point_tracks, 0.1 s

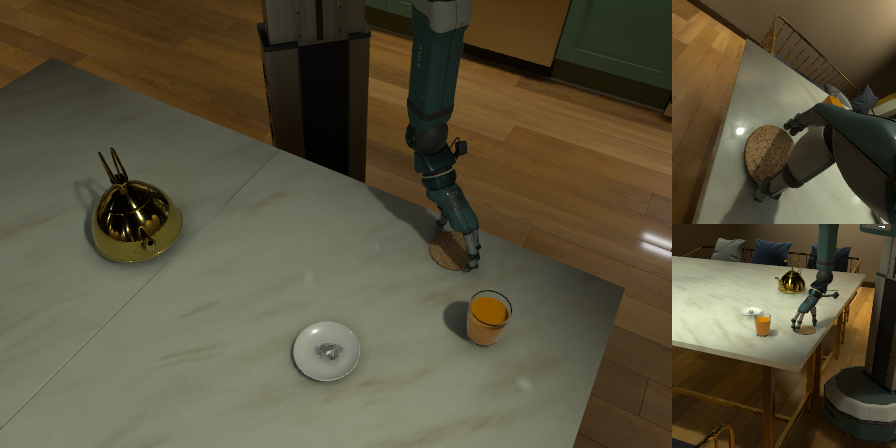R 237 40 1153, 1 67 74, 48 65 -59, 96, tips 15 -7 124, 21 104 125, 4 104 125. Camera 909, -1 -67 -75
0: (463.2, 201.3, 1.063)
1: (437.1, 224.4, 1.187)
2: (472.2, 263.2, 1.118)
3: (0.015, -0.007, 0.124)
4: (0.021, 0.104, 0.125)
5: (0.004, 0.104, 0.125)

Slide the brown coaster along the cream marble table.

0: (464.2, 196.5, 1.054)
1: (437.8, 220.2, 1.177)
2: (473.4, 259.1, 1.109)
3: (0.015, -0.013, 0.122)
4: (0.021, 0.106, 0.124)
5: (0.004, 0.107, 0.125)
